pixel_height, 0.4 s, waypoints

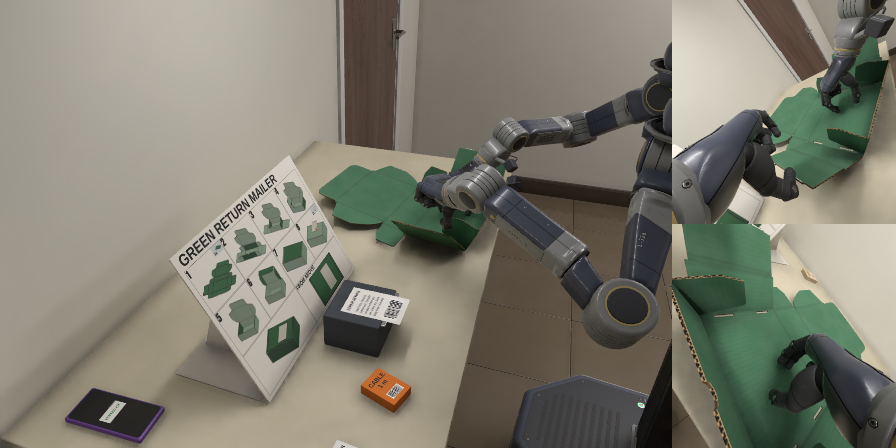R 307 723 1257, -3 100 -2, -100 -3 -6, 41, tips 16 19 124, 24 75 126, 6 75 126, -10 40 66, -21 39 59. L 209 604 1047, -11 93 35, 28 37 -89, 34, tips 15 -14 110, 15 -81 110, 6 -44 74, -10 -40 66, -22 -39 59. Base. Camera 742, -1 51 86, 100 2 0

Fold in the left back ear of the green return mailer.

R458216001502500496507t498493500i500500500m500500500r500500500l500500500 L403201135500517505501t501501500i500500500r500500499l501500499 B500500500
